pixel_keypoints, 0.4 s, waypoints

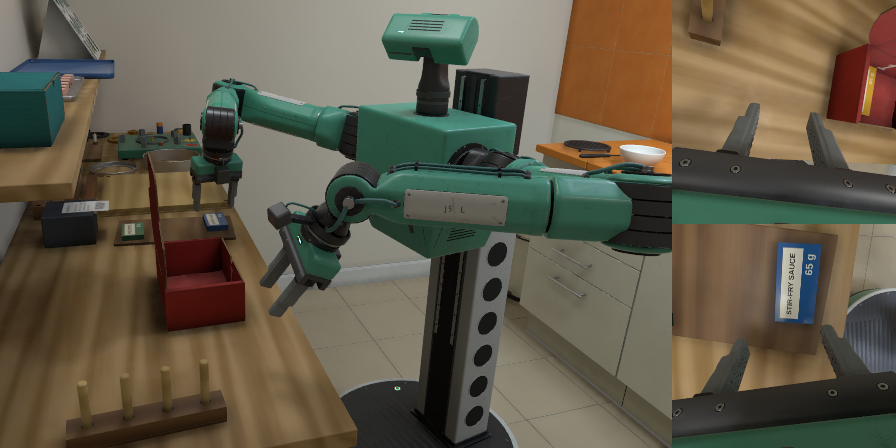R -294 -50 1423, -17 83 52, 85 -15 51, 75. L -94 105 888, -57 72 40, -31 -64 70, 49. Base. Camera 538, 4 -94 -34

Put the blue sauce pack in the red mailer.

R379399542359464550399461537 L482519500432579500443628500 B500500500
